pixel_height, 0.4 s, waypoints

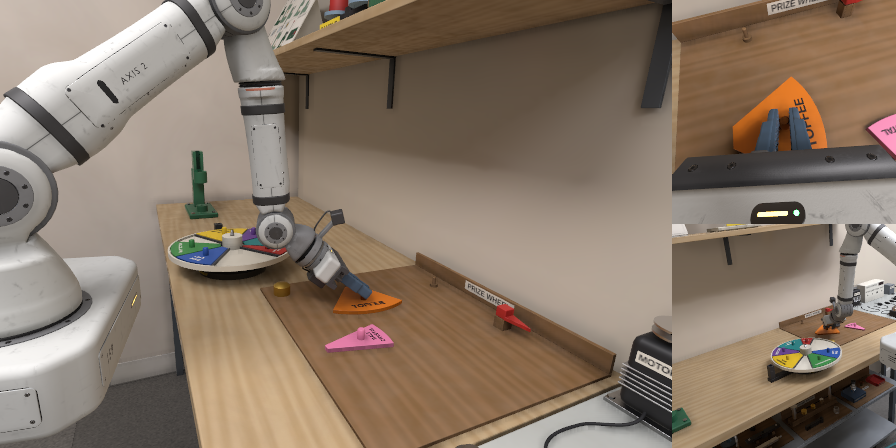R 67 339 754, 77 62 15, 19 0 -98, 12. Camera 374, 1 26 97, 100 -3 0

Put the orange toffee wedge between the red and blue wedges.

R359261094500498500488
